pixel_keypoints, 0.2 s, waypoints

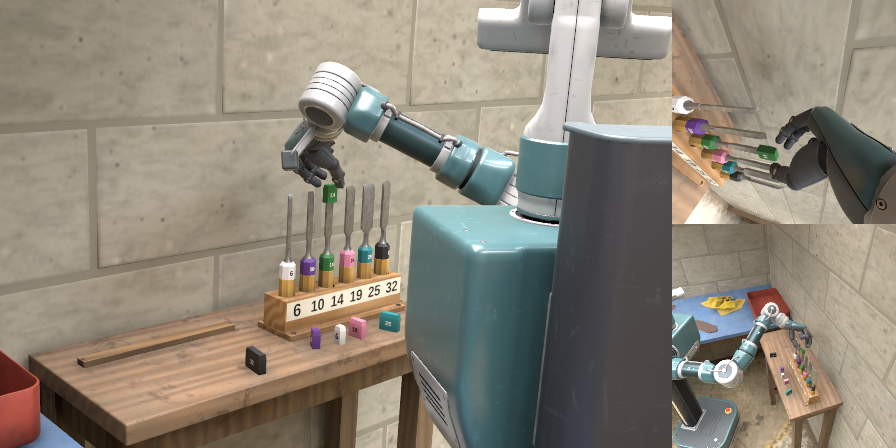R -13 -72 1401, 42 59 69, -75 -21 63, 27, tips 15 26 124, 24 68 126, 6 68 126, -10 40 64, -22 40 58. Base. Camera 502, 5 -97 -24

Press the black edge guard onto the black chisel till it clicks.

R453348483494427489473420485t500500500i500500500m500500500r500500501l500500500 B500500500
